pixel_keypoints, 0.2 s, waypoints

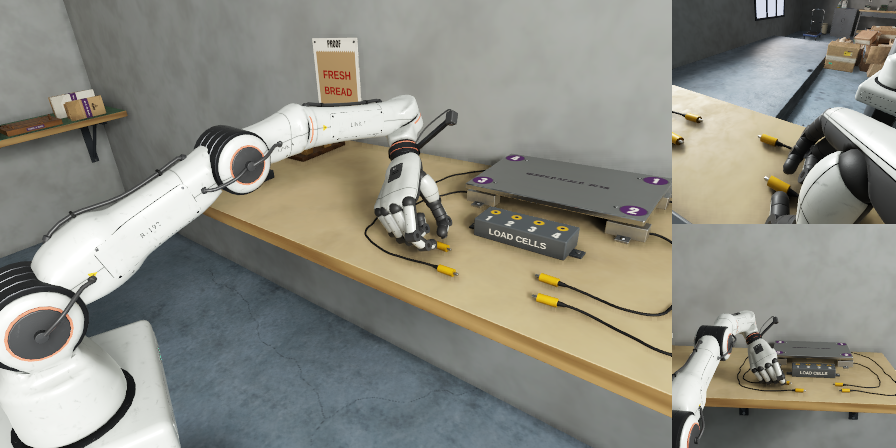R 204 40 910, 50 86 10, -57 42 -70, 13, tips 24 42 155, 24 91 156, 9 62 105, -14 57 94, -30 56 85. Camera 475, -9 -89 -45

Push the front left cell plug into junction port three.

R573455501606526503598539499t500500500i500500500m500500500r500500500l500500500
